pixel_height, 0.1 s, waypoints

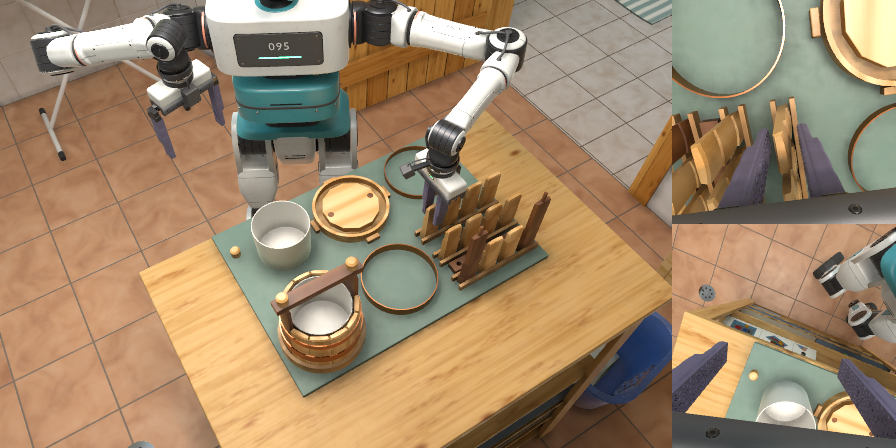R -339 1002 972, 0 100 0, 71 0 70, 128. L 203 1180 875, 0 100 0, -51 0 86, 32. Base. Camera 1282, -2 81 58, 100 2 0

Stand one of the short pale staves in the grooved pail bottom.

R194134279 L432214096500500499500 B500500500
